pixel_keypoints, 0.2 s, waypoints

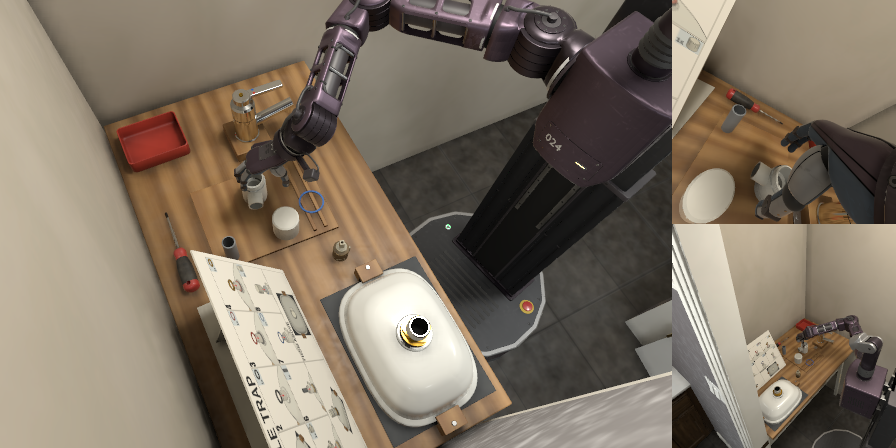R -144 -82 1014, -6 44 90, -100 3 -8, 70, tips 12 -2 104, 20 81 105, 5 81 105, -8 34 55, -18 33 50. Camera 1021, 6 -44 -90

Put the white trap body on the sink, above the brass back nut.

R412372533441428525395416534t499500500i500501500m500500500r500500500l501500499
